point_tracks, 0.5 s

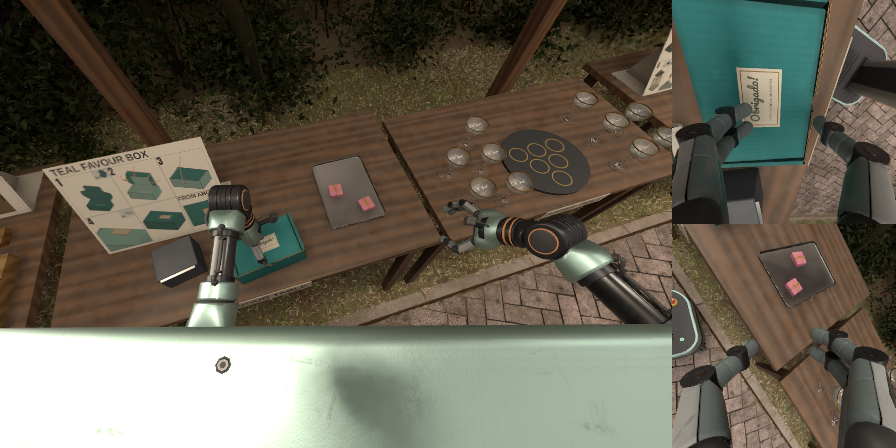R 289 3 678, -42 -8 90, 22 -98 2, 57, tips 0 -38 145, 12 37 147, -12 36 147. L -223 74 774, 4 54 84, 40 76 -51, 67, tips 0 41 146, 12 -43 148, -12 -43 147. Base. Camera 825, 0 -47 -88
0: (491.4, 228.7, 0.569)
1: (443.6, 238.6, 0.677)
2: (450.0, 209.5, 0.678)
3: (0.000, -0.038, 0.145)
4: (0.012, 0.037, 0.147)
5: (-0.012, 0.036, 0.147)
10: (246.2, 226.7, 0.673)
11: (263.3, 260.4, 0.752)
12: (255.8, 236.3, 0.796)
13: (0.000, 0.041, 0.146)
14: (0.012, -0.043, 0.148)
15: (-0.012, -0.043, 0.147)
base: (0.000, 0.000, 0.000)

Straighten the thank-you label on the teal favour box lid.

0: (491.7, 229.2, 0.568)
1: (443.7, 239.0, 0.676)
2: (450.1, 209.7, 0.677)
10: (202.1, 230.8, 0.592)
11: (223.4, 257.7, 0.697)
12: (222.4, 225.0, 0.720)
13: (0.000, 0.044, 0.146)
14: (0.012, -0.043, 0.147)
15: (-0.012, -0.043, 0.146)
